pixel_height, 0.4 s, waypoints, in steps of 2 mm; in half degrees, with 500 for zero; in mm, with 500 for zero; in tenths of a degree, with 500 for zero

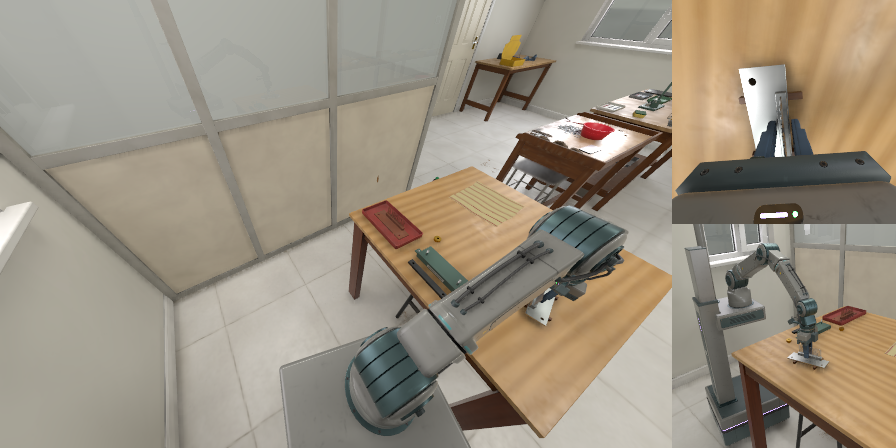R 683 711 357, -1 100 0, -71 -1 70, 21. Base. Camera 1514, 0 71 70, 100 0 0

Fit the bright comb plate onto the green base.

R538294405500500500479 B500500500
